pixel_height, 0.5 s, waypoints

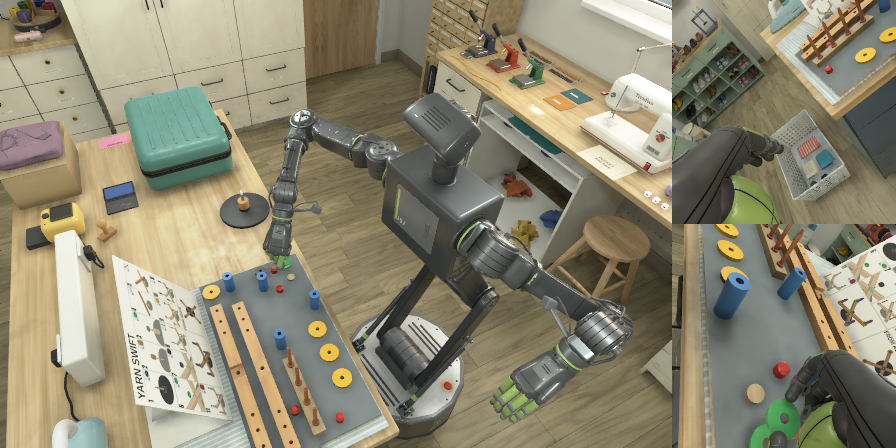R -158 1098 886, 0 100 1, -23 1 -97, 19, tips 17 23 107, 17 68 108, 6 45 64, -10 42 57, -22 41 52. L 392 944 406, 0 100 0, 92 0 40, 96, tips 15 12 123, 21 -106 124, 4 -106 125, -13 -107 122, -28 -104 102. Base. Camera 1150, 0 72 69, 100 0 0

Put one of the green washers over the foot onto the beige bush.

R256213097501557500485t499502498i500495499m500500500r500500500l501499501 L518390206500500500500 B500500500
